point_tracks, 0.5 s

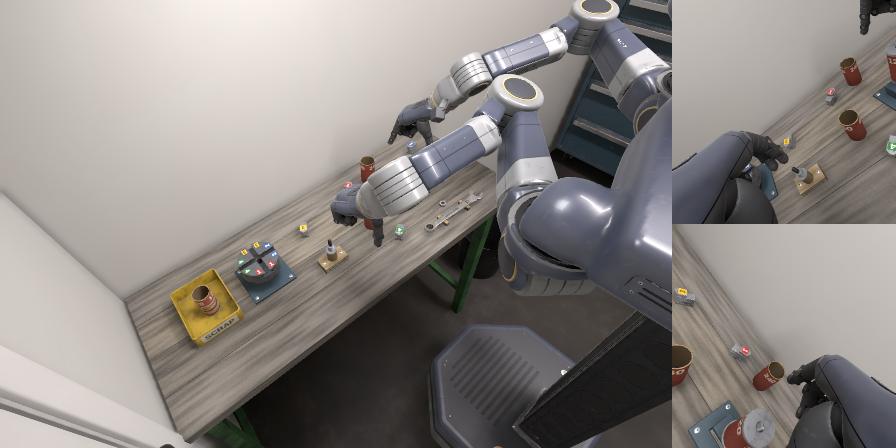R 194 -203 962, 10 64 76, -86 -34 39, 71, tips 15 -12 123, 16 104 124, 6 44 75, -10 40 66, -21 39 59. L 55 4 755, 10 64 76, 57 59 -57, 79, tips 14 1 124, 23 -94 126, 6 -94 126, -10 -40 66, -22 -39 59. Base. Camera 800, -9 -64 -76
0: (412.7, 103.9, 0.870)
1: (426.5, 149.4, 0.944)
2: (393.6, 140.4, 0.980)
3: (0.015, -0.012, 0.123)
4: (0.016, 0.104, 0.124)
5: (0.006, 0.044, 0.075)
6: (-0.010, 0.040, 0.066)
7: (-0.021, 0.039, 0.059)
10: (359.1, 182.6, 0.663)
11: (377.4, 240.3, 0.726)
12: (347.3, 211.2, 0.783)
13: (0.014, 0.001, 0.124)
14: (0.023, -0.094, 0.126)
15: (0.006, -0.094, 0.126)
16: (-0.010, -0.040, 0.066)
17: (-0.022, -0.039, 0.059)
base: (0.000, 0.000, 0.000)

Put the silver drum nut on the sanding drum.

0: (423.4, 105.8, 0.861)
1: (431.4, 148.4, 0.944)
2: (407.1, 145.9, 0.959)
3: (0.015, 0.010, 0.116)
4: (0.015, 0.084, 0.116)
10: (359.1, 182.6, 0.663)
11: (377.4, 240.2, 0.726)
12: (347.4, 211.2, 0.783)
15: (0.006, -0.094, 0.125)
17: (-0.021, -0.039, 0.059)
